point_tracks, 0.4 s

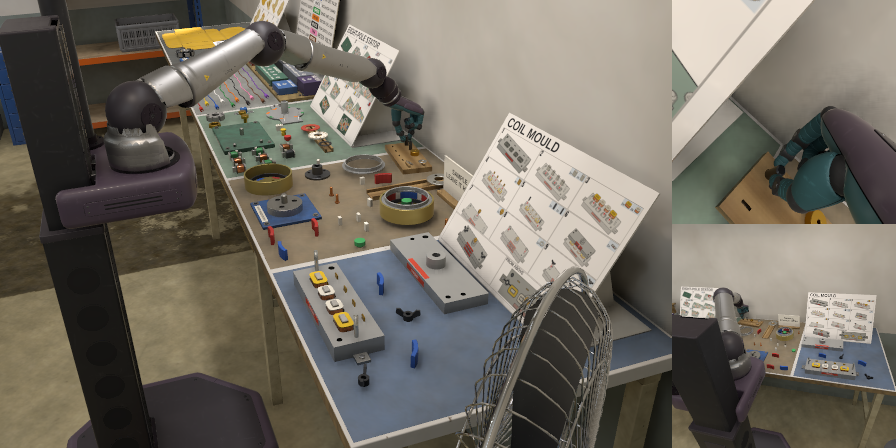R 200 -248 1902, 7 88 47, 88 -28 39, 0, tips 14 36 124, 17 57 125, 7 43 69, -10 40 61, -21 40 55. Base. Camera 706, -4 -89 -46
0: (404.8, 94.3, 1.846)
1: (402.7, 136.2, 1.898)
2: (408.6, 134.6, 1.906)
3: (0.014, 0.036, 0.124)
4: (0.017, 0.057, 0.125)
5: (0.007, 0.043, 0.069)
6: (-0.010, 0.040, 0.061)
7: (-0.021, 0.040, 0.055)
base: (0.000, 0.000, 0.000)

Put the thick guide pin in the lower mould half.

0: (404.5, 81.3, 1.821)
1: (402.3, 124.0, 1.874)
2: (408.3, 122.5, 1.882)
3: (0.017, 0.051, 0.119)
4: (0.019, 0.041, 0.119)
5: (0.007, 0.043, 0.065)
6: (-0.010, 0.041, 0.057)
7: (-0.021, 0.040, 0.053)
